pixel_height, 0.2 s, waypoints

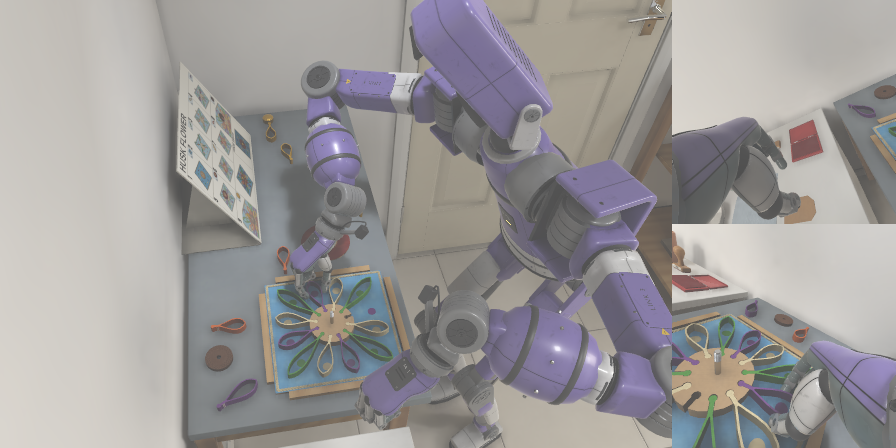R -54 1086 798, 11 96 -25, -91 0 -41, 15, tips 15 26 124, 15 67 125, 7 45 63, -11 43 56. L 70 885 422, 0 100 -1, 90 0 43, 20, tips 15 -22 124, 15 -71 125, 7 -43 74, -10 -40 66. Base. Camera 1106, 0 74 68, 100 1 0

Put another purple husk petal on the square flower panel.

R314290020500500500486t500506499i501493498m500500500 L380406219500500500499t500500500i500499500m500500500r500500500 B500500500
